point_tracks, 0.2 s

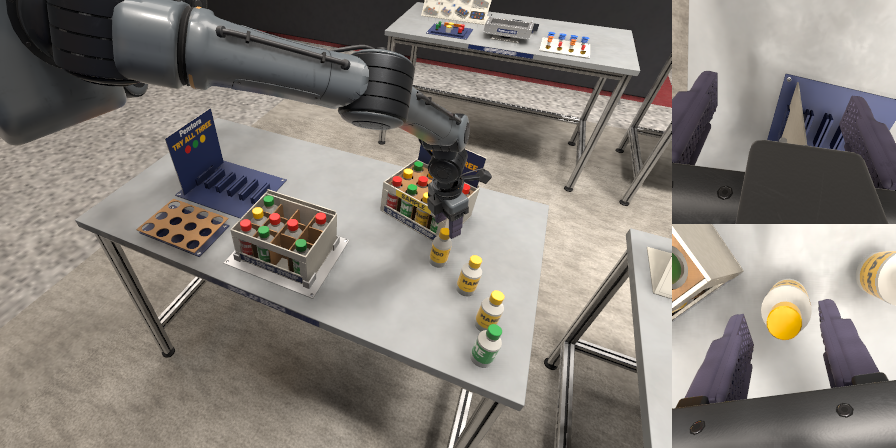R 280 2 1007, 21 64 74, 40 63 -66, 50. L -414 -507 1324, 3 69 72, 93 24 -27, 94. Base. Camera 826, 1 -73 -68
0: (446.7, 190.3, 0.919)
1: (438.8, 215.2, 1.030)
2: (455.2, 232.9, 0.984)
10: (199.5, 31.6, 1.238)
11: (224.3, 71.7, 1.309)
12: (195.0, 66.9, 1.340)
base: (0.000, 0.000, 0.000)

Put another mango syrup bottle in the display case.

0: (447.3, 192.2, 0.922)
1: (439.6, 216.7, 1.034)
2: (455.9, 234.4, 0.987)
10: (199.5, 31.7, 1.238)
11: (224.3, 71.8, 1.309)
12: (195.0, 67.0, 1.340)
